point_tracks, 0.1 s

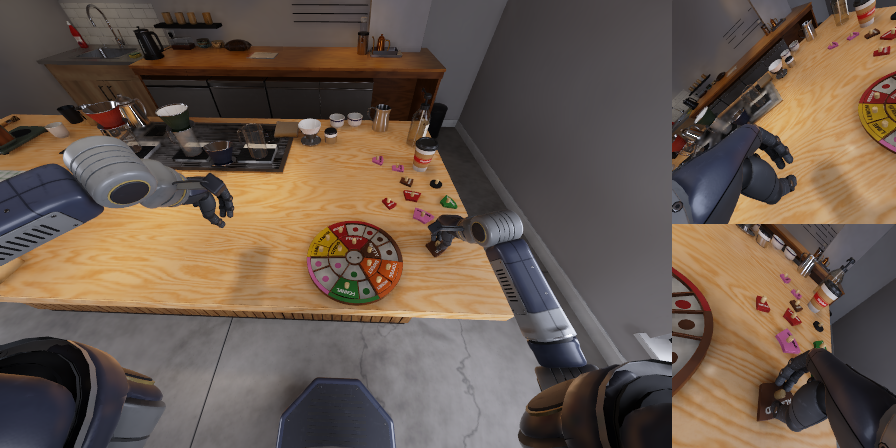R 313 56 684, 0 65 76, 5 -76 65, 20, tips 15 29 124, 24 64 125, 6 64 125, -10 40 66, -21 39 60. L -258 -15 512, 0 65 76, -5 76 -65, 15, tips 15 -32 125, 24 -62 126, 6 -61 125, -9 -40 66, -21 -39 59. Base. Camera 1532, 0 -65 -76
0: (453.0, 214.7, 0.593)
1: (438.9, 246.8, 0.671)
2: (435.7, 236.1, 0.697)
3: (0.015, 0.029, 0.124)
4: (0.024, 0.064, 0.125)
5: (0.006, 0.064, 0.125)
6: (-0.010, 0.040, 0.066)
7: (-0.021, 0.039, 0.060)
10: (197.5, 173.4, 0.421)
11: (219.2, 222.1, 0.501)
12: (224.9, 210.8, 0.523)
13: (0.015, -0.032, 0.125)
14: (0.024, -0.062, 0.126)
15: (0.006, -0.061, 0.125)
16: (-0.009, -0.040, 0.066)
17: (-0.021, -0.039, 0.059)
base: (0.000, 0.000, 0.000)

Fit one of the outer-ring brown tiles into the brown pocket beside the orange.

0: (452.9, 214.8, 0.593)
1: (438.8, 246.7, 0.672)
2: (435.7, 236.3, 0.697)
3: (0.015, 0.031, 0.124)
4: (0.024, 0.062, 0.125)
5: (0.006, 0.062, 0.125)
6: (-0.010, 0.041, 0.066)
10: (197.5, 173.4, 0.421)
11: (219.1, 222.1, 0.501)
12: (224.9, 210.9, 0.523)
17: (-0.021, -0.039, 0.060)
